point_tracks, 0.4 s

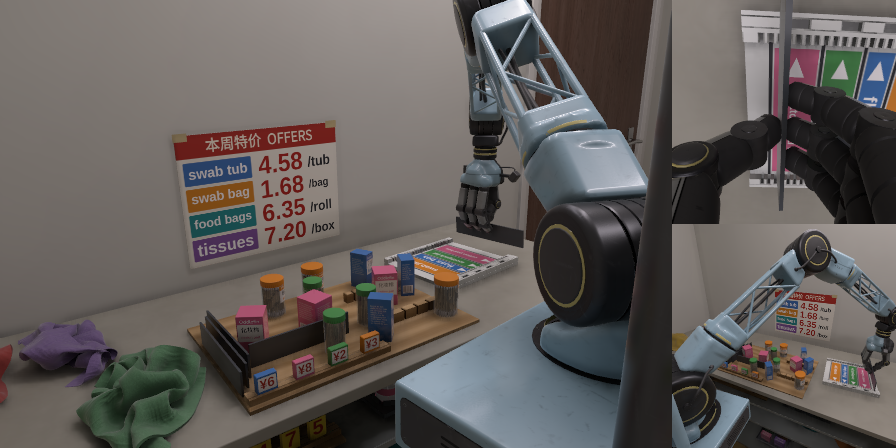R 400 -5 1353, 3 96 27, -80 18 -57, 0, tips 0 -12 175, 30 8 178, 0 9 178, -30 10 177. Camera 499, -4 -96 -28
0: (482.7, 178.0, 1.321)
1: (482.9, 220.5, 1.359)
2: (478.3, 221.8, 1.347)
3: (0.000, -0.012, 0.175)
4: (0.030, 0.008, 0.178)
5: (0.000, 0.009, 0.178)
6: (-0.030, 0.010, 0.177)

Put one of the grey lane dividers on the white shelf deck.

0: (477.6, 179.3, 1.354)
1: (475.6, 221.1, 1.390)
2: (470.9, 222.0, 1.378)
3: (0.000, 0.008, 0.165)
4: (0.030, -0.002, 0.173)
5: (0.000, -0.005, 0.172)
6: (-0.030, -0.002, 0.172)
